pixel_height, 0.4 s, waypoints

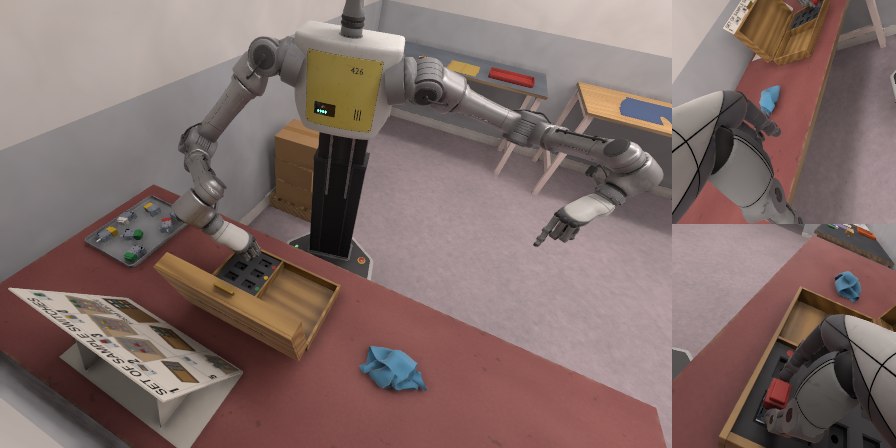R -204 779 617, 12 96 25, 90 0 -43, 21, tips 14 25 134, 16 76 136, 7 47 80, -11 44 71. L 666 573 562, 3 100 -9, 94 0 33, 73, tips 9 10 133, 17 -111 135, 6 -47 80, -11 -43 71. Base. Camera 847, 7 71 70, 100 -10 0

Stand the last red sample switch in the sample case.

R262215221498499497500t500500500i500500500m500500499r500500499 L553237274500500500501t500500500i500498500m500500500r500499500
